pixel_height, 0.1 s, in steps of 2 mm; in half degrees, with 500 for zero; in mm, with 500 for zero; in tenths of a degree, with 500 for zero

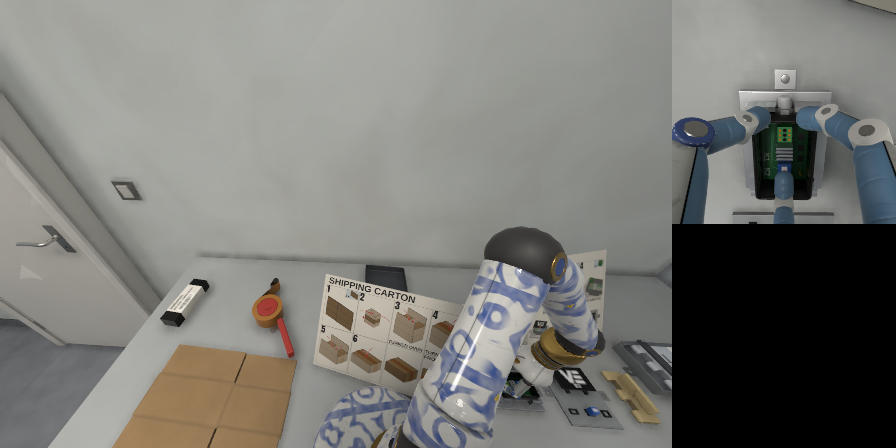R 470 724 246, -18 98 1, 53 9 84, 50, tips 0 -21 147, 18 10 147, -49 28 144. Base. Camera 1631, 0 60 80, 100 0 0

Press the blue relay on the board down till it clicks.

R504378456500500504499t500500500i500500500m501499502 B500500500
